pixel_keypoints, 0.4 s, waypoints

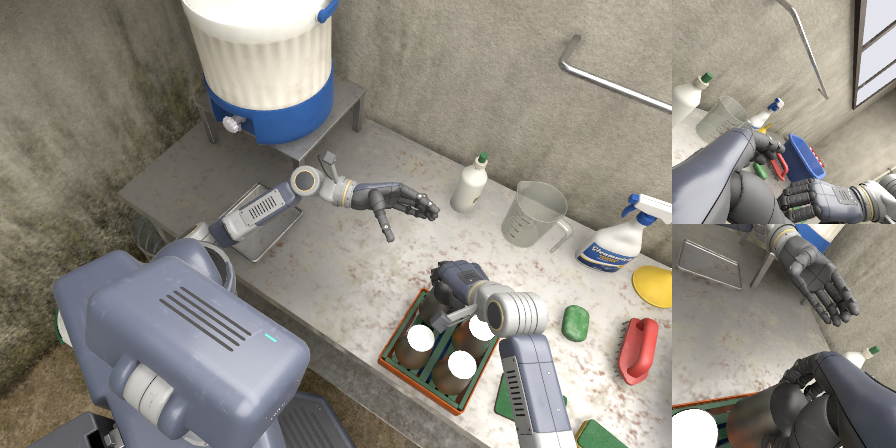R 221 147 881, -1 50 87, -27 -83 48, 53, tips 15 14 124, 22 82 126, 4 81 126, -13 74 122, -27 77 109. L 150 -2 863, 55 72 -43, -84 47 -29, 96, tips 15 9 124, 21 -102 125, 4 -103 125, -12 -102 121, -28 -102 104. Base. Camera 1009, 1 -52 -85

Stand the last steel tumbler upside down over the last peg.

R616587552607639550597601541t502532493i499482498m501487497r500500500l500500500 L539436499t499500500i500501500m500500500r500500500l500500500 B500500500
